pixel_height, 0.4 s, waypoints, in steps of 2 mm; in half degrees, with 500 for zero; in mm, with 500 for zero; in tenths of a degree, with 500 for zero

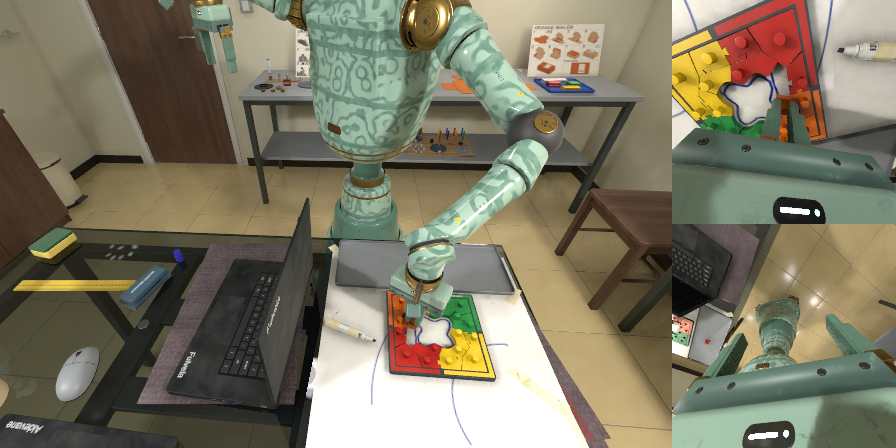R -290 183 873, 0 100 0, -65 0 76, 110. L 153 601 417, -1 100 0, -81 0 59, 11. Base. Camera 1390, -2 63 78, 100 3 0

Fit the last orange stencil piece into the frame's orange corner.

R220062604 L413319392500500500496 B500500500
